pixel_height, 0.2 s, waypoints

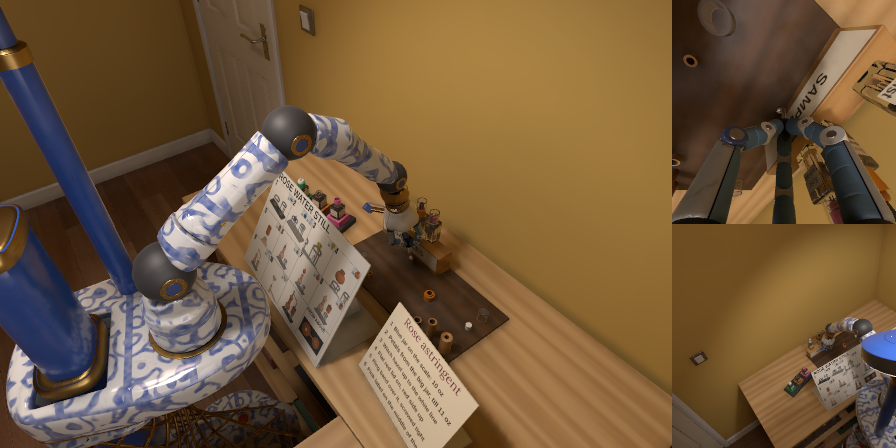R 156 891 899, 22 97 14, 80 -26 54, 7, tips 0 -9 146, 10 6 146, -12 7 146. Base. Camera 978, -3 68 74, 100 4 0

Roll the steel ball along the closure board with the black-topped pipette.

R406241088500500500493t499508496i491496495m511492494 B500500500
